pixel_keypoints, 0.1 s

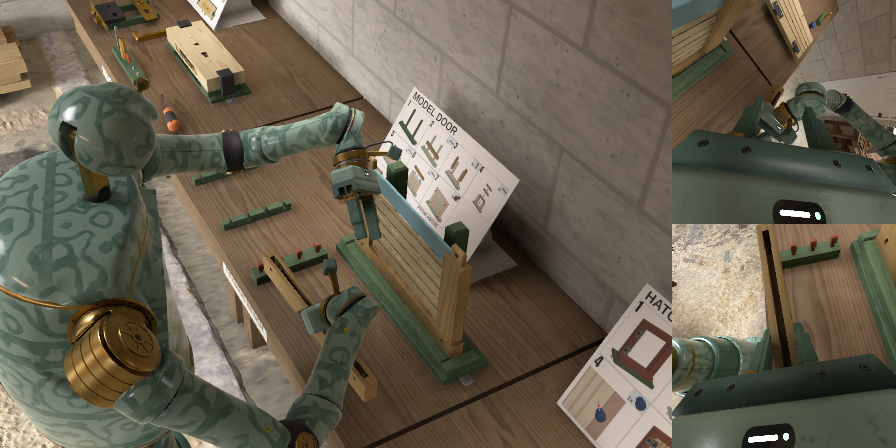R -46 176 1652, -37 10 92, 85 -36 38, 28. L 59 17 1532, 22 96 -14, -44 -3 -90, 54. Base. Camera 1323, 0 -76 -65

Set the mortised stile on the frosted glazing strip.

R505639462477622468486615461 L514431506524514495532527498 B500500500
